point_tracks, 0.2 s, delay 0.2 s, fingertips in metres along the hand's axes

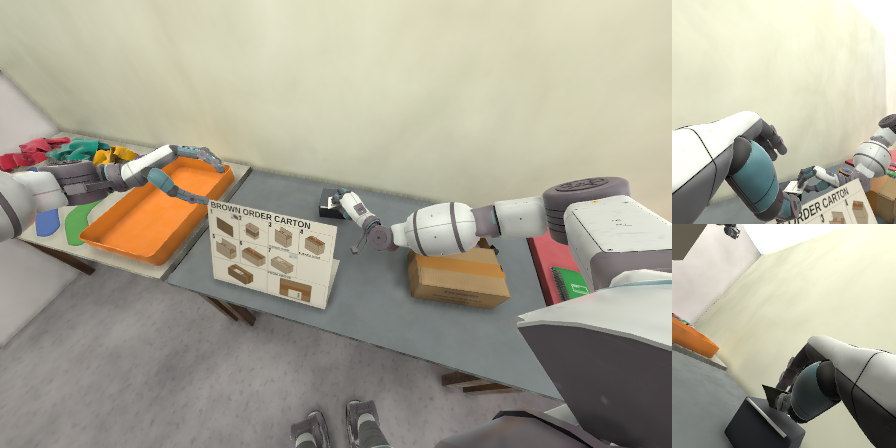R 7 -78 885, -42 -15 90, -34 -89 -30, 1, tips 22 50 152, 30 70 154, 6 72 154. L -326 -106 585, 78 39 49, -40 91 -9, 70, tips 21 -13 153, 30 -103 154, 6 -103 155. Base. Head -14 52. Camera 770, 0 -62 -78
0: (351.8, 205.4, 0.777)
1: (337.8, 205.5, 0.888)
2: (336.0, 200.6, 0.882)
3 thumb: (0.022, 0.050, 0.152)
4 index: (0.030, 0.070, 0.154)
5 middle: (0.006, 0.072, 0.154)
10: (153.7, 157.3, 0.526)
11: (200.4, 197.7, 0.581)
12: (216.0, 166.3, 0.589)
13 thumb: (0.021, -0.013, 0.153)
14 index: (0.030, -0.103, 0.154)
15 middle: (0.006, -0.103, 0.155)
base: (0.000, 0.000, 0.000)
head: (-0.251, 0.902)

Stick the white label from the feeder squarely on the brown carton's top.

0: (364.5, 191.1, 0.741)
1: (344.4, 195.2, 0.845)
2: (342.2, 190.4, 0.838)
3 thumb: (0.022, 0.055, 0.151)
4 index: (0.030, 0.067, 0.153)
5 middle: (0.006, 0.071, 0.154)
10: (153.5, 157.2, 0.526)
11: (200.3, 197.7, 0.580)
12: (216.0, 166.2, 0.588)
13 thumb: (0.021, -0.012, 0.153)
head: (-0.253, 0.902)
